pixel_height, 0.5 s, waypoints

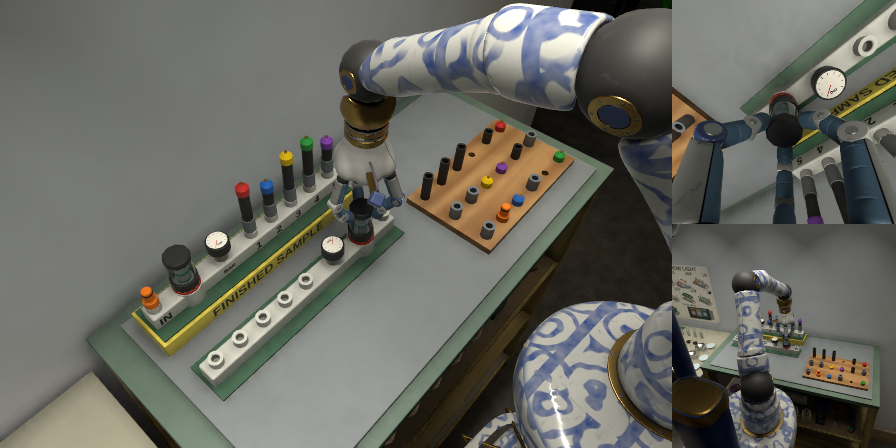R 36 655 576, -1 100 0, -93 -1 38, 32, tips 0 -24 146, 22 12 146, -19 12 145. Base. Camera 770, -1 77 64, 100 1 0

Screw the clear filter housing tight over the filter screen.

R360207114500625500485t500522489i473481483m524484485 B500500500
